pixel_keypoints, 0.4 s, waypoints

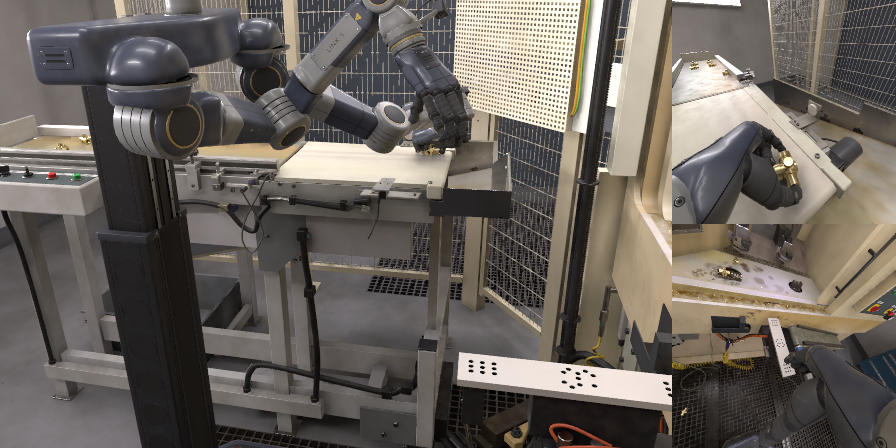R 175 -169 1018, 6 84 55, 59 41 -69, 96, tips 15 -12 123, 21 106 124, 4 106 125, -13 107 122, -28 104 102. L 285 -228 1763, 26 55 80, 86 25 -45, 35, tips 15 -11 125, 15 -79 125, 6 -44 74, -10 -40 67, -21 -39 60. Camera 1480, -3 -92 -39

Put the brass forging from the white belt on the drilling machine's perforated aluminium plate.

R601252500576340500623369500 L588343499598385501588382496t502471494i503531492m500500496r500500495l501499496
